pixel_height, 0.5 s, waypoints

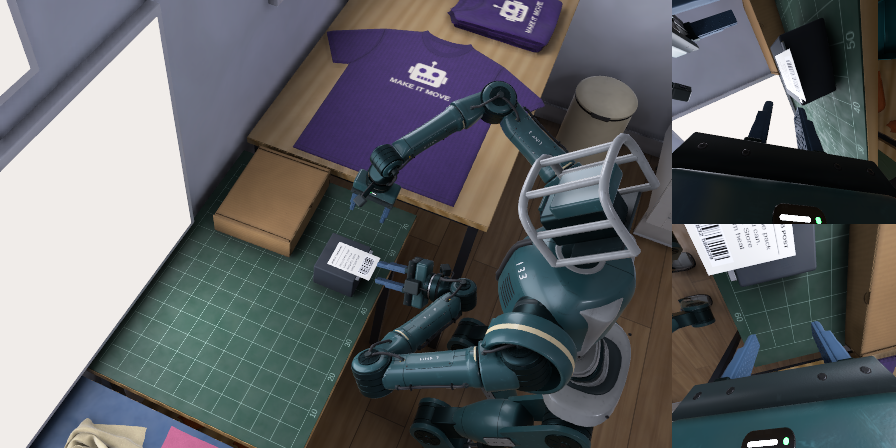R 170 1453 1160, -11 99 5, -92 -12 38, 74. L 199 1463 977, -86 26 43, -5 80 -59, 31. Base. Camera 1579, 5 79 61, 100 -6 0

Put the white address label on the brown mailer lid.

L383271077555477468500 B500500500
